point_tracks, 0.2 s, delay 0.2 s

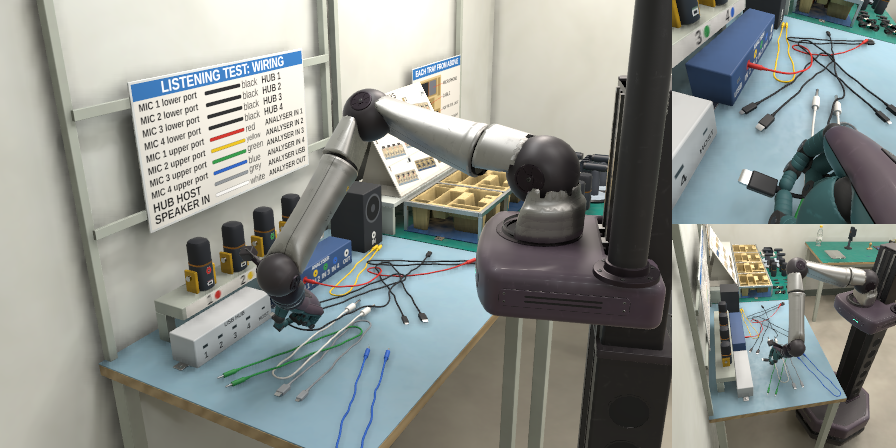R -101 214 1395, -30 78 55, 65 -26 72, 0, tips 18 38 106, 19 52 107, 6 45 63, -10 42 56, -22 42 50. Base. Camera 729, -4 -93 -35
0: (301.8, 283.8, 1.329)
1: (282.6, 328.0, 1.388)
2: (289.4, 324.4, 1.402)
3: (0.018, 0.038, 0.106)
4: (0.019, 0.052, 0.107)
5: (0.006, 0.045, 0.063)
6: (-0.010, 0.042, 0.056)
7: (-0.022, 0.042, 0.050)
base: (0.000, 0.000, 0.000)

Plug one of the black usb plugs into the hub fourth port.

3: (0.020, 0.052, 0.097)
4: (0.022, 0.038, 0.098)
6: (-0.011, 0.042, 0.056)
7: (-0.021, 0.041, 0.051)
